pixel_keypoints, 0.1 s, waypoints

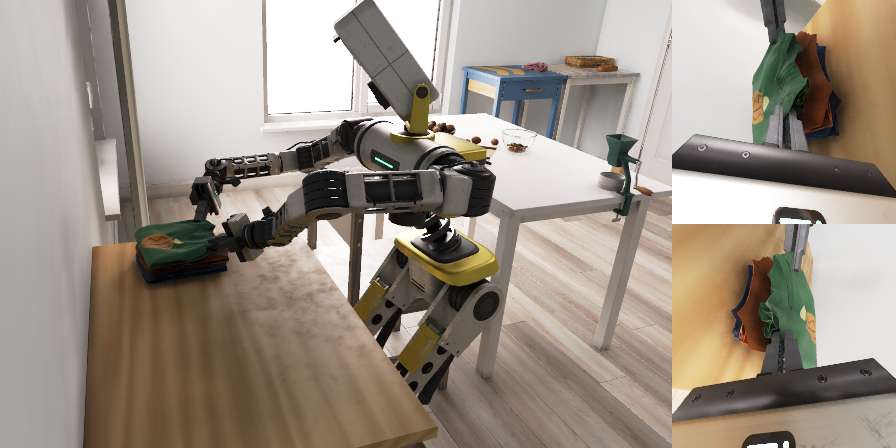R -376 -10 1559, -8 72 -69, -14 -70 -70, 4. L -306 47 1436, -83 14 54, 37 87 33, 6. Base. Camera 710, 3 -91 -41

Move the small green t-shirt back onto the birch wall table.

R370442493361490491360483495 L411508495378522495375514496 B500500500
